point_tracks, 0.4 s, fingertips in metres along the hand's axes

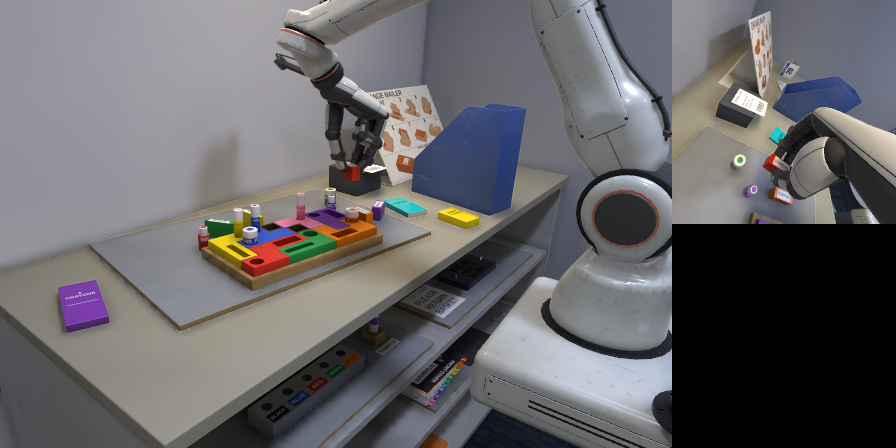R 31 -132 1113, -4 93 37, 82 -18 55, 16, tips 22 47 176, 33 85 178, 9 84 178, -15 61 80, -31 60 72. Base. Camera 1158, 3 -93 -36
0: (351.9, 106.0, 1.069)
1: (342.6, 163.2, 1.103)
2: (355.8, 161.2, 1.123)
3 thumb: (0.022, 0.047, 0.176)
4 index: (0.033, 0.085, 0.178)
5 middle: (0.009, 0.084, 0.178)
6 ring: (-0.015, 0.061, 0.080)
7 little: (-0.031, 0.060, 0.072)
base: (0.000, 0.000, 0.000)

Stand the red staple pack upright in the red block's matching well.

0: (340.6, 99.1, 1.015)
1: (334.1, 158.8, 1.055)
2: (343.6, 158.2, 1.062)
3 thumb: (0.022, 0.060, 0.173)
4 index: (0.033, 0.079, 0.176)
5 middle: (0.008, 0.077, 0.176)
6 ring: (-0.015, 0.061, 0.079)
